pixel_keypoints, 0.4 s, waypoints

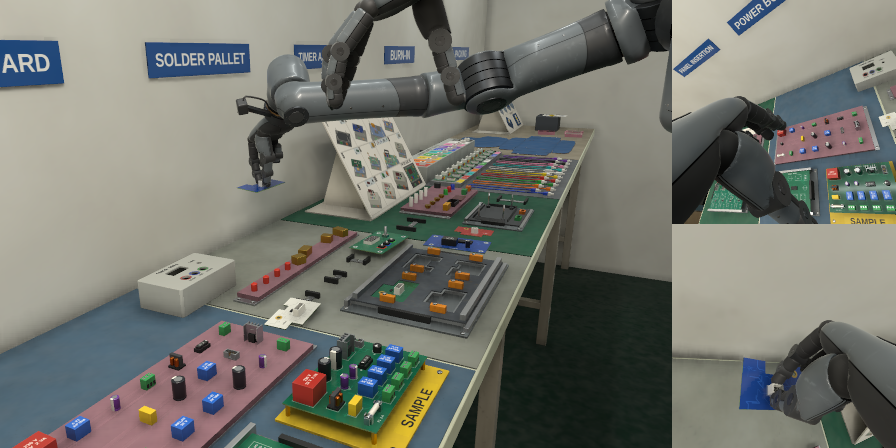R -145 -94 1125, 1 96 29, -46 -25 85, 0, tips 16 37 123, 24 57 125, 6 45 63, -14 42 56. L 59 -131 552, 1 96 30, 100 0 -3, 96, tips 17 13 122, 29 -106 123, 6 -107 125, -18 -107 121. Base. Camera 401, -1 -96 -30

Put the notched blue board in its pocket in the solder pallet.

R453341484458433487450431483t502510497i499490496m500500501r500500501 L561122500 B500500500
